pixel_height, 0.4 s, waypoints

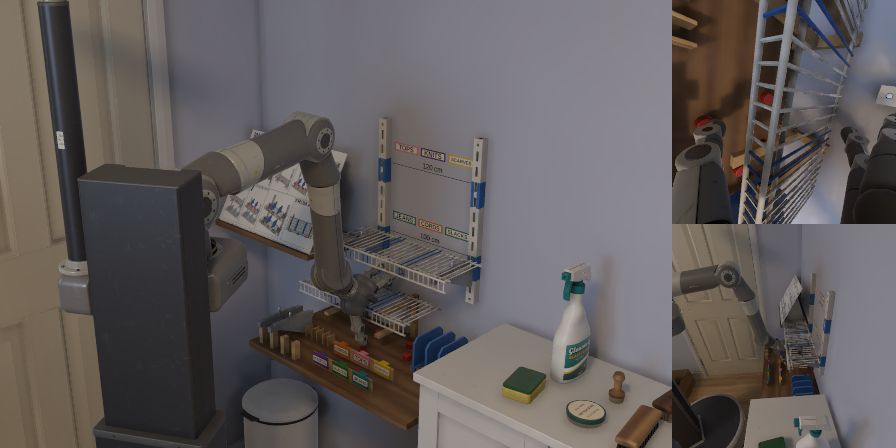R 106 1026 2123, 44 67 60, 39 -74 55, 152, tips 0 -92 176, 30 125 157, 0 91 178, -30 124 157. Base. Camera 1131, 0 34 94, 100 0 0

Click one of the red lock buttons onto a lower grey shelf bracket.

R378313101501500500500t500500500i500500500m500500500r500500500 B500500500
